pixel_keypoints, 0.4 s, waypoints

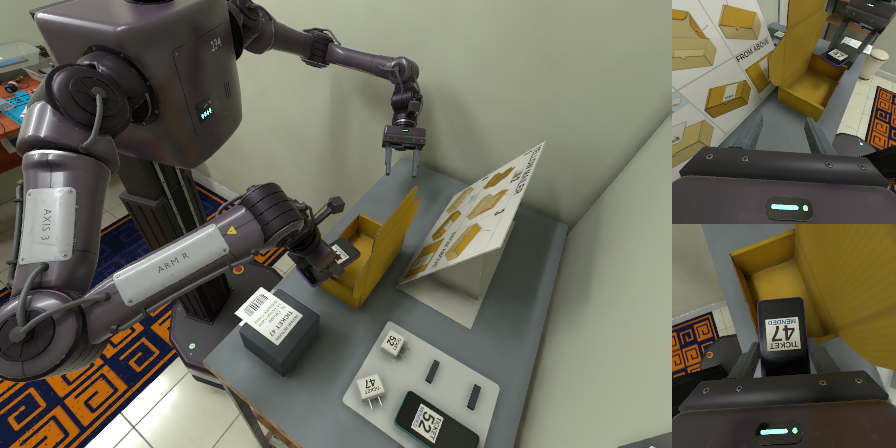R -18 79 717, 32 39 86, 64 58 -50, 67. L 177 -141 882, -9 98 -16, -100 -9 2, 60. Base. Camera 682, 5 -69 -72

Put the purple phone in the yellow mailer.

R517490597514507578539526607 L566359500 B500500500
